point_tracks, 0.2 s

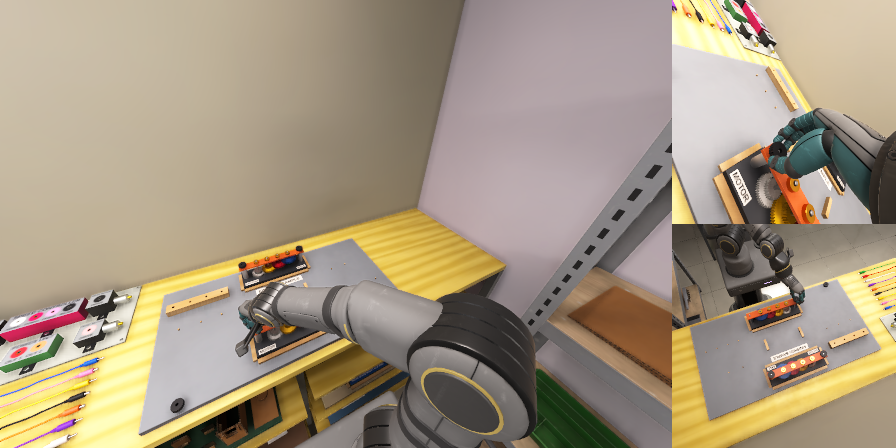R -206 261 567, -4 81 58, -75 -41 52, 16, tips 13 26 104, 21 54 105, 5 55 105. Base. Camera 624, 0 -83 -55
0: (244.6, 296.5, 0.497)
1: (257.7, 330.7, 0.558)
2: (249.9, 321.6, 0.576)
3: (0.013, 0.026, 0.104)
4: (0.021, 0.054, 0.105)
5: (0.005, 0.055, 0.105)
base: (0.000, 0.000, 0.000)

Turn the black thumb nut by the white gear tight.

0: (243.2, 296.9, 0.496)
1: (254.8, 329.7, 0.559)
2: (252.3, 323.0, 0.573)
3: (0.015, 0.049, 0.094)
4: (0.018, 0.041, 0.101)
5: (0.005, 0.044, 0.100)
